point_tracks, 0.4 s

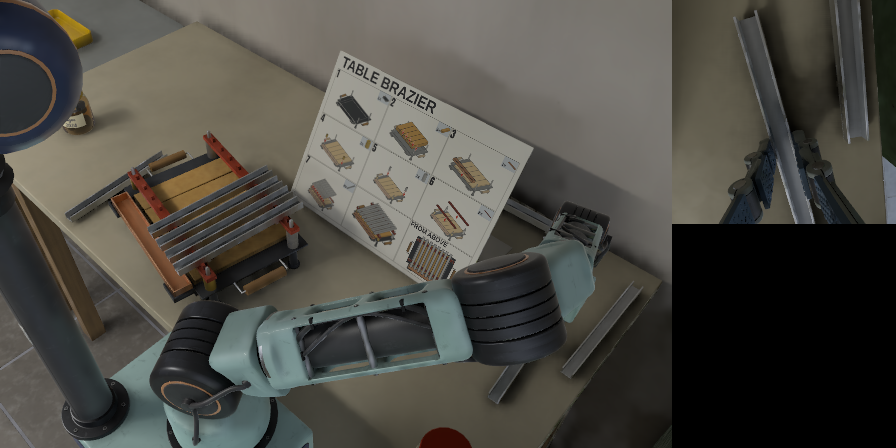R 340 201 1101, -1 69 72, 78 46 -42, 21. Base. Camera 963, 1 -69 -72
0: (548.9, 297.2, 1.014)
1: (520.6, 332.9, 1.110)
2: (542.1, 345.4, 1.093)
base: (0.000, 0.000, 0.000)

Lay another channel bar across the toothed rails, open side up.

0: (534.7, 288.5, 0.970)
1: (509.5, 328.2, 1.063)
2: (525.7, 337.8, 1.050)
